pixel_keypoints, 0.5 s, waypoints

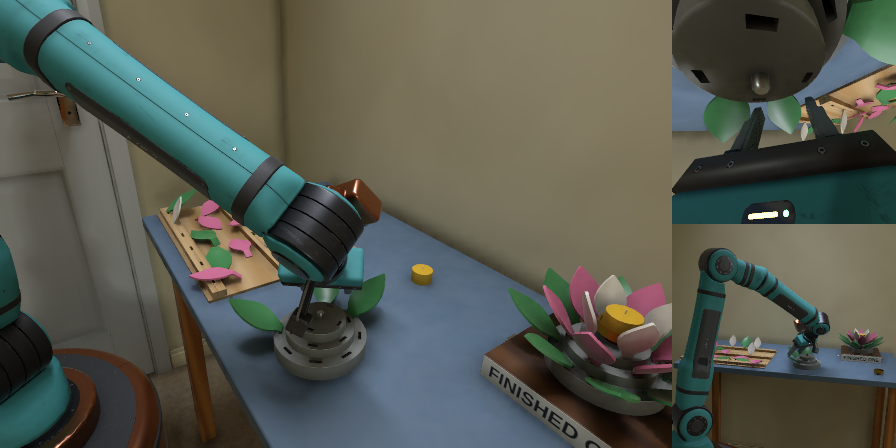R -15 96 633, 4 39 92, -100 -5 6, 57. Camera 406, 2 -91 -42

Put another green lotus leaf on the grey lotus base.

R483505490513553490464548491
